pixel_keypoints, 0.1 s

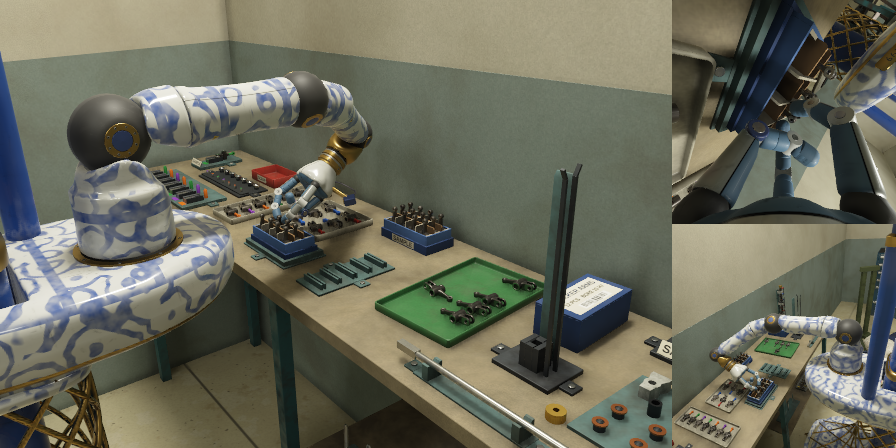R -110 -11 1337, -61 76 -23, -50 -60 -63, 24, tips 0 27 99, 15 7 144, -15 7 144. Base. Camera 539, -4 -93 -37

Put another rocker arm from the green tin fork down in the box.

R483416495457491501444472497t500501504i500500500m500500500 B500500500
